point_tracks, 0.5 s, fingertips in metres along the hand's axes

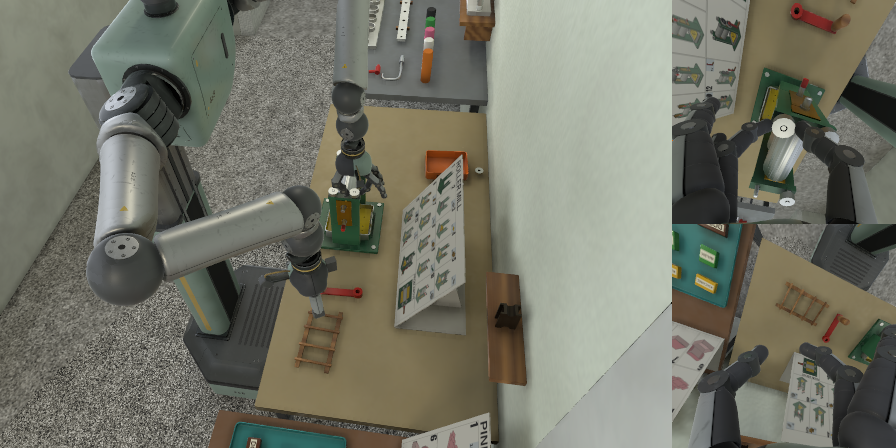R -49 165 1087, 5 62 78, -32 -73 60, 36, tips 0 -28 145, 23 102 129, 0 26 147, -23 102 129. L 49 -90 1376, 5 62 79, -99 11 -2, 24, tips 0 21 145, 23 -78 145, 0 -20 147, -23 -78 145. Base. Camera 1277, -5 -62 -78
0: (307.0, 269.2, 0.993)
1: (315.8, 311.1, 1.070)
2: (308.3, 289.5, 1.103)
3 thumb: (0.000, -0.028, 0.145)
4 index: (0.023, 0.102, 0.129)
5 middle: (0.000, 0.026, 0.147)
6 ring: (-0.023, 0.102, 0.129)
10: (352.3, 158.1, 1.282)
11: (345.2, 190.7, 1.376)
12: (361.3, 189.0, 1.377)
13 thumb: (0.000, 0.021, 0.145)
14 index: (0.023, -0.078, 0.145)
15 middle: (0.000, -0.020, 0.147)
16 ring: (-0.023, -0.078, 0.145)
base: (0.000, 0.000, 0.000)

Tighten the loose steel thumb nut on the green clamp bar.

0: (306.9, 268.9, 0.993)
1: (315.8, 310.8, 1.070)
2: (308.2, 289.2, 1.103)
3 thumb: (0.000, -0.028, 0.144)
5 middle: (0.000, 0.026, 0.146)
6 ring: (-0.023, 0.102, 0.130)
10: (352.3, 158.0, 1.281)
11: (347.8, 195.7, 1.363)
12: (358.2, 183.7, 1.388)
13 thumb: (0.000, 0.024, 0.145)
14 index: (0.023, -0.077, 0.145)
15 middle: (0.000, -0.023, 0.147)
16 ring: (-0.023, -0.077, 0.145)
